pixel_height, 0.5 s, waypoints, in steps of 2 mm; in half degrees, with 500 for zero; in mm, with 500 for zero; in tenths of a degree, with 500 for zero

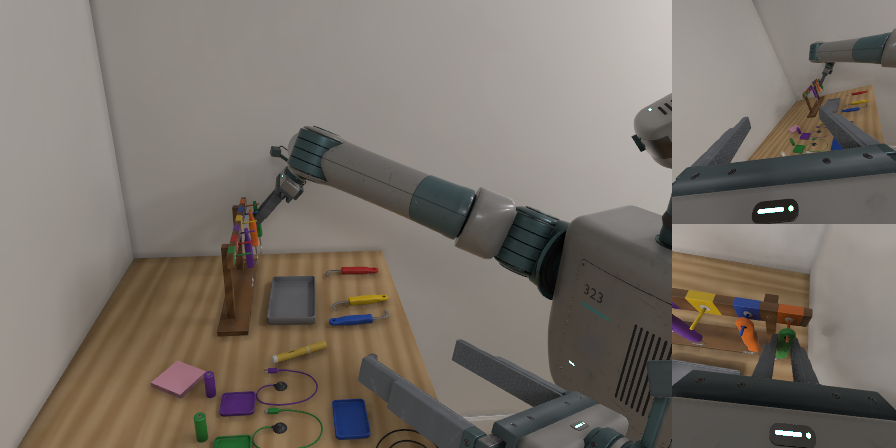R -221 549 1286, -65 76 -5, -8 0 100, 24. L 88 323 402, -61 7 79, 77 28 57, 128. Base. Camera 1495, 0 40 92, 100 -1 0

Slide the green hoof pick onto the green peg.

R271224477500500500488 L422362586500500500500 B500500500
